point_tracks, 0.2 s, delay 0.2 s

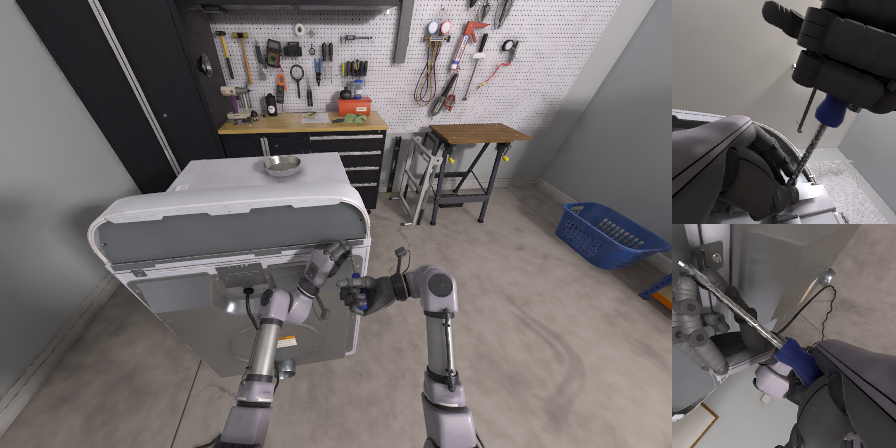R -3 150 536, -93 -20 -30, -35 67 65, 14, tips 1 9 123, 21 40 66, 5 38 65, -11 32 57, -26 32 55. L 35 76 658, 71 -42 56, -3 78 62, 7, tips 16 -37 124, 22 -62 125, 5 -56 126, -11 -37 59, -27 -36 54. Base. Head 0 40. Camera 1385, 0 -76 -64
0: (377.7, 291.4, 0.571)
1: (336.3, 282.1, 0.525)
2: (331.3, 289.1, 0.547)
3: (0.001, 0.009, 0.123)
4: (0.021, 0.040, 0.066)
5: (0.005, 0.038, 0.065)
6: (-0.011, 0.032, 0.057)
7: (-0.026, 0.032, 0.055)
10: (315.6, 271.1, 0.591)
11: (346.5, 252.2, 0.666)
12: (347.1, 245.7, 0.649)
13: (0.016, -0.037, 0.124)
14: (0.022, -0.062, 0.125)
15: (0.005, -0.056, 0.126)
16: (-0.011, -0.037, 0.059)
17: (-0.027, -0.036, 0.054)
base: (0.000, 0.000, 0.000)
head: (0.001, 0.698)

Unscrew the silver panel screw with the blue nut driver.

0: (365.7, 298.6, 0.587)
1: (361.1, 268.9, 0.512)
2: (345.5, 272.3, 0.519)
4: (0.021, 0.042, 0.061)
5: (0.005, 0.040, 0.060)
6: (-0.011, 0.036, 0.056)
7: (-0.026, 0.034, 0.052)
10: (315.9, 270.0, 0.592)
11: (346.8, 250.3, 0.665)
12: (347.2, 245.5, 0.652)
13: (0.016, -0.042, 0.123)
15: (0.005, -0.055, 0.125)
16: (-0.011, -0.036, 0.060)
17: (-0.027, -0.035, 0.055)
